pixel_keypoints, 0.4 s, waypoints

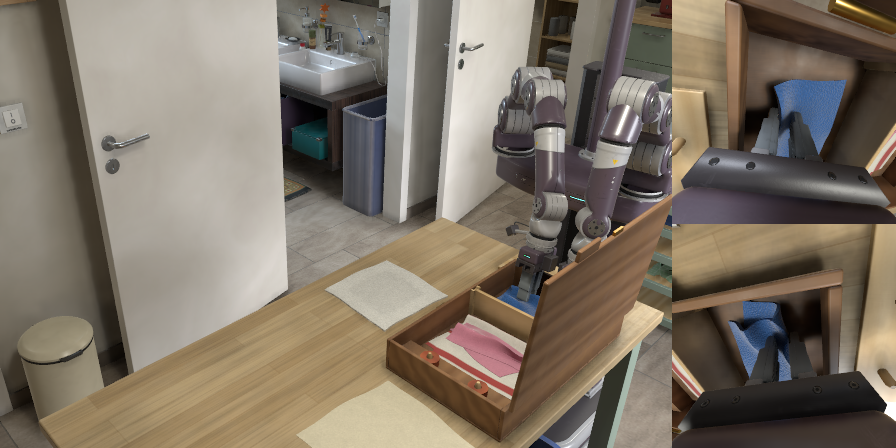R 459 169 1619, -15 93 33, 71 -13 69, 19. L 536 209 1547, -13 95 30, -71 12 -69, 19. Base. Camera 953, 0 -88 -47

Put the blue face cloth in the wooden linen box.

R701523492687593498695586497 L745551491731625498739617497 B500500500
